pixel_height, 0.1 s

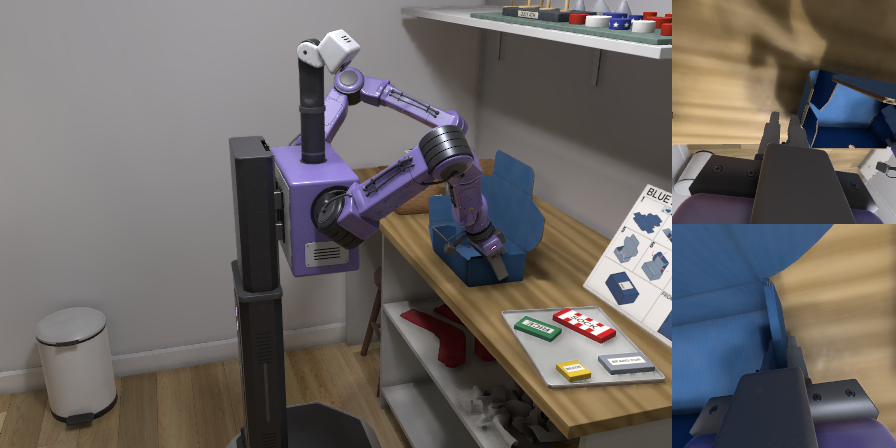R 418 745 1546, 45 88 11, 24 0 -97, 12. L 343 647 1866, 4 98 -18, 24 -19 -95, 15. Base. Camera 778, 0 37 93, 100 1 0

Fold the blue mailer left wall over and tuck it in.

R499271031500500500488 L455196139510500502540 B500500500
